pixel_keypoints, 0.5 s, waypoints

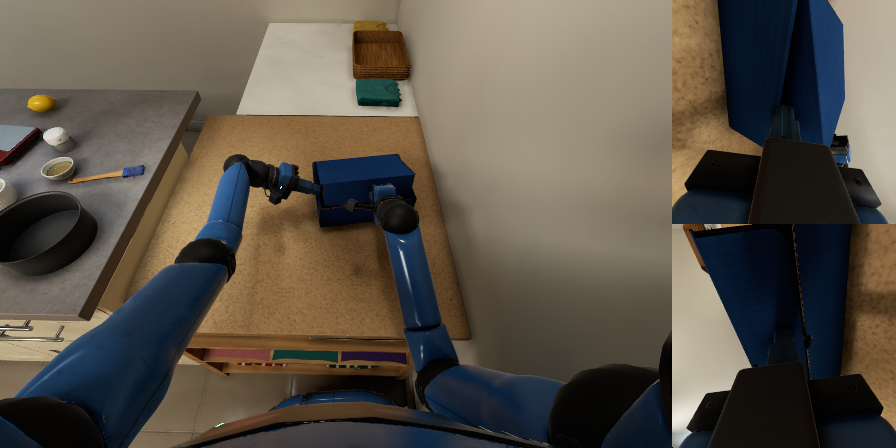R 110 -80 832, -11 -32 94, 8 94 33, 0. L -60 -102 874, 87 18 46, 48 -55 -68, 0. Base. Head -3 54. Camera 752, 0 -58 -81

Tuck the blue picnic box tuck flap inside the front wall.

R548477515538454513538464513 L441434508480447509478453509 B500501500
